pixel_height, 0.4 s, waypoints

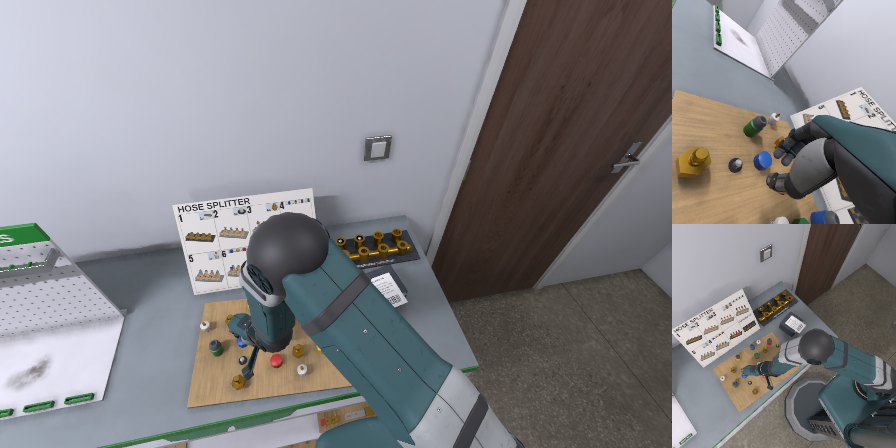R -234 839 376, -3 99 11, -81 -9 59, 21, tips 15 29 124, 24 65 125, 6 64 125. Base. Camera 928, 0 73 69, 100 0 0

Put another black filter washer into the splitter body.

R236349088500492500501t500500500i500500500m500500500 B500500500
